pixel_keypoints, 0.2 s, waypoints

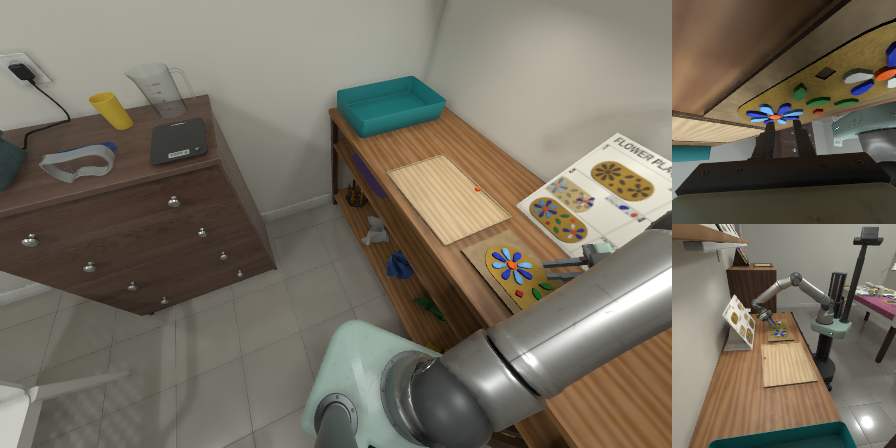R 586 127 612, -72 22 66, -26 80 -55, 25. Base. Camera 641, 0 -57 -82

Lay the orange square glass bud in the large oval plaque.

R759522532696530534701551535 B500500500
